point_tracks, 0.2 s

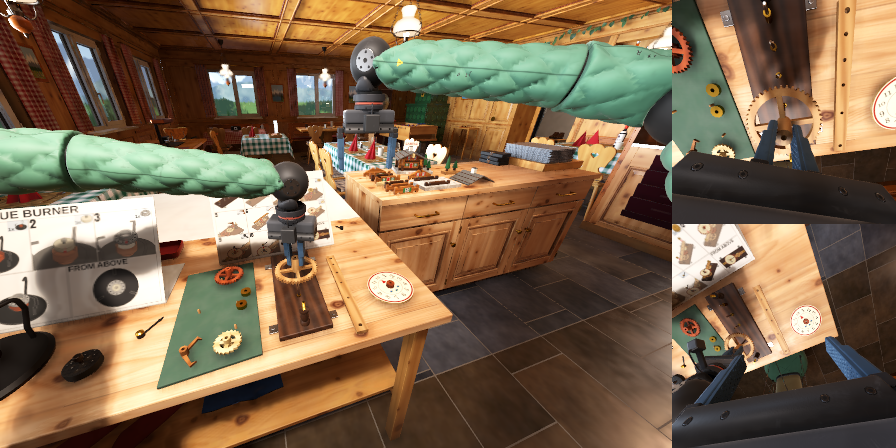R 74 -150 578, 0 89 45, 99 -5 9, 110. L -105 94 602, 0 89 45, 100 4 -8, 20. Base. Camera 496, 0 -89 -45
0: (367.6, 109.4, 0.523)
1: (338.7, 163.5, 0.572)
2: (389.8, 162.3, 0.584)
10: (291.0, 217.7, 0.547)
11: (302.3, 259.7, 0.600)
12: (287.4, 258.9, 0.603)
base: (0.000, 0.000, 0.000)

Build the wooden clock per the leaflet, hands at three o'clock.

10: (291.5, 226.0, 0.557)
11: (299.0, 266.4, 0.611)
12: (291.5, 266.0, 0.613)
